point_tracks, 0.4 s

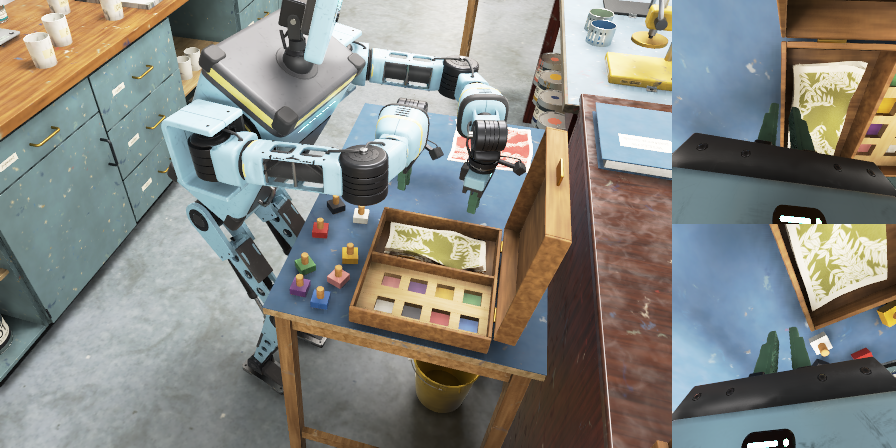R 179 -109 1429, 0 74 68, -47 60 -65, 16. L 345 -46 1359, 1 74 68, -47 60 -65, 16. Base. Camera 996, 0 -74 -67
0: (406.6, 143.8, 1.347)
1: (405.4, 178.0, 1.440)
2: (400.1, 185.6, 1.417)
10: (480.8, 166.0, 1.278)
11: (470.2, 208.8, 1.347)
12: (474.6, 200.4, 1.371)
base: (0.000, 0.000, 0.000)

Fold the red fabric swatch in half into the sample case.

0: (406.8, 143.7, 1.348)
1: (405.5, 177.9, 1.441)
2: (400.2, 185.5, 1.417)
10: (480.9, 165.9, 1.278)
11: (470.3, 208.7, 1.348)
12: (474.7, 200.3, 1.371)
base: (-0.007, 0.052, 0.032)
